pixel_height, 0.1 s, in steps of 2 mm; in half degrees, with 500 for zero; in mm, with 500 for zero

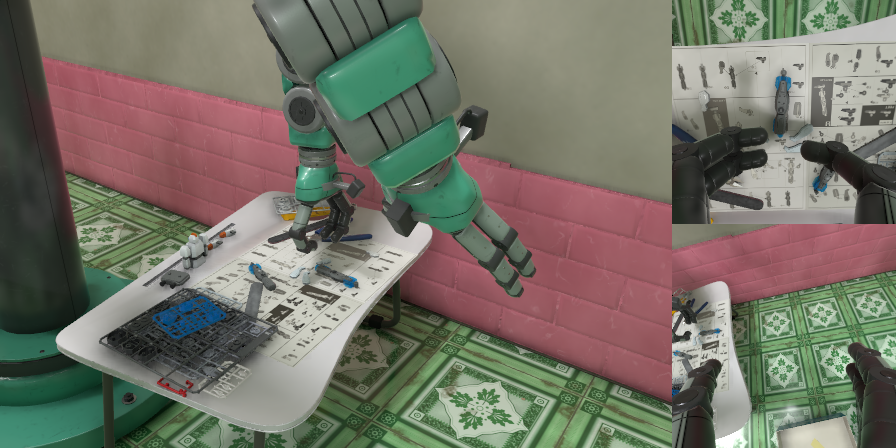R 119 302 559, 35 77 53, 74 11 -66, 126, tips 0 -75 146, 12 74 147, -12 74 147. L -21 507 930, 4 100 -3, -61 0 -79, 29, tips 0 24 129, 12 -23 131, -12 -23 131. Camera 835, 0 45 89, 100 0 0

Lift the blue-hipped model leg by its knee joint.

R452242267500500500500 L321250158500500499499t500500500i500500499m500500499
